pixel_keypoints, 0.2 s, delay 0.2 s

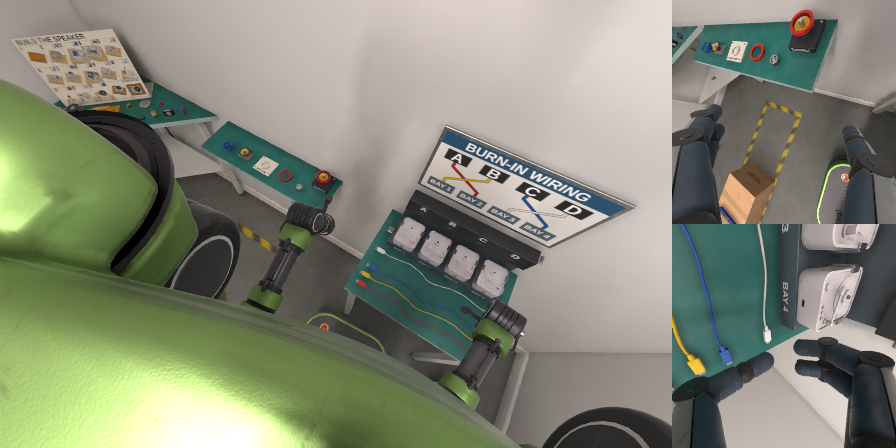R 497 287 862, 52 -5 86, 35 -90 -26, 19, tips 0 -18 130, 12 18 130, -12 18 130. L -81 -27 915, -28 -19 94, 85 41 34, 126, tips 0 75 145, 12 -74 147, -12 -74 147. Base. Camera 998, 0 -43 -90

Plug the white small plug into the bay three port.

R670638521654640524663623535t500500500i500499500m500499500 L483496500i500500500m500500500 B500500500
